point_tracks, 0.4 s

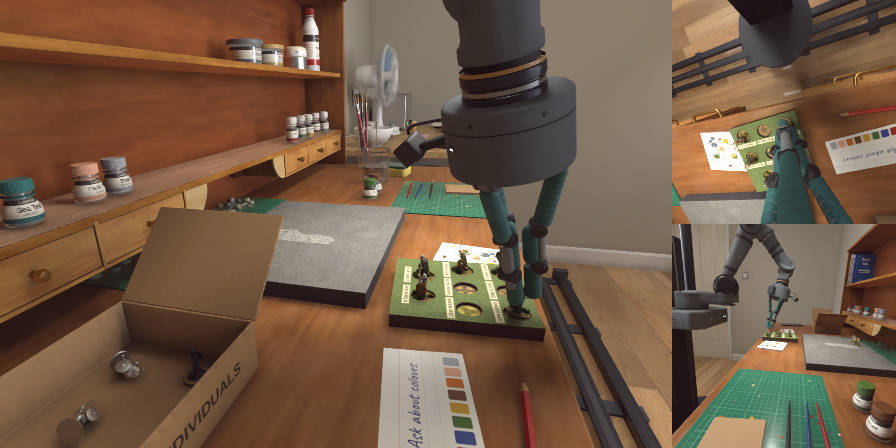R 190 65 403, 28 85 44, 20 40 -90, 7. Base. Camera 245, -2 -95 -32
0: (510.1, 180.6, 0.350)
1: (511.6, 279.1, 0.415)
2: (527.8, 293.1, 0.391)
base: (0.000, 0.000, 0.000)

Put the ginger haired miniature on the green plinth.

0: (489.1, 200.0, 0.341)
1: (507.6, 285.0, 0.412)
2: (523.4, 300.6, 0.390)
